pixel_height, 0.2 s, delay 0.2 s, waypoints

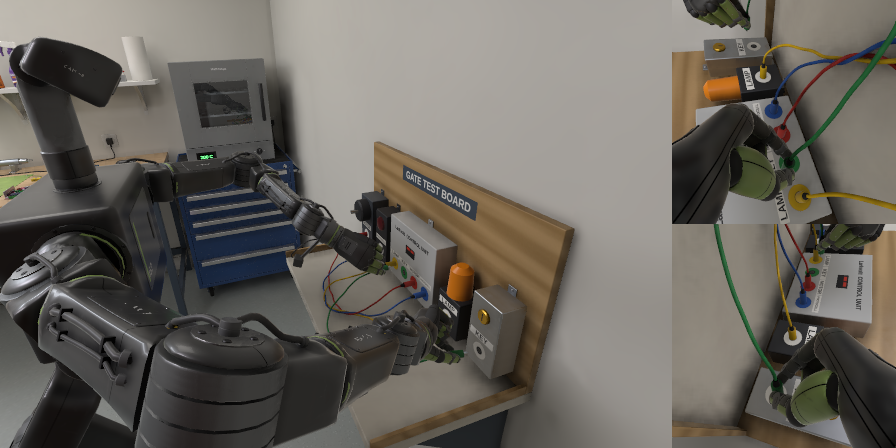R 189 500 500, 77 64 8, -10 0 99, 1, tips 15 35 124, 16 57 125, 6 45 62, -10 43 56, -22 41 51. L 89 500 792, 64 65 40, -52 -1 85, 0, tips 10 -37 124, 16 -58 126, 6 -45 63, -10 -43 56, -22 -42 51. Base. Camera 585, -2 42 91, 100 4 0

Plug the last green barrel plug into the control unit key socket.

R459355069500473501499t502511497i501489496m500500500r499500500l500500501 L388273070499526500500t510473489i505528487m500500500r500500500l500500500 B500500500
